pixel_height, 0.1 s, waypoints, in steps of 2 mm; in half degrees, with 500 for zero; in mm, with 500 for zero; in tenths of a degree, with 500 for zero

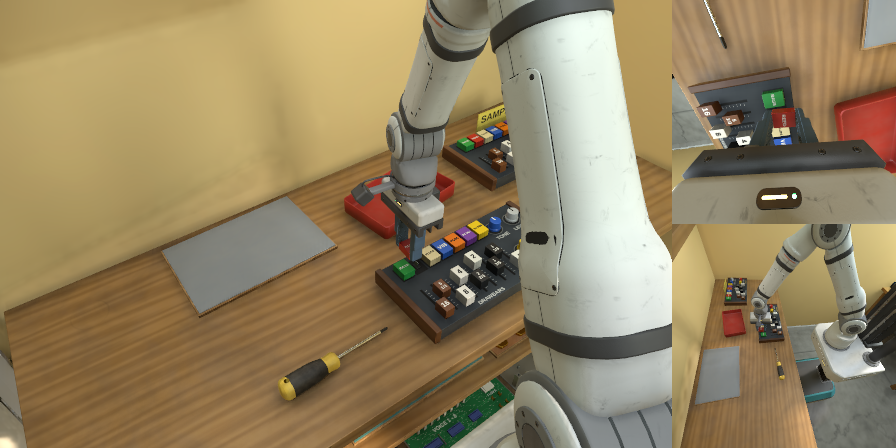R 91 615 634, 0 100 0, -47 0 88, 31. Base. Camera 1541, -4 66 75, 100 6 0

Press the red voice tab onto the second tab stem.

R416246463500491500469 B500500500
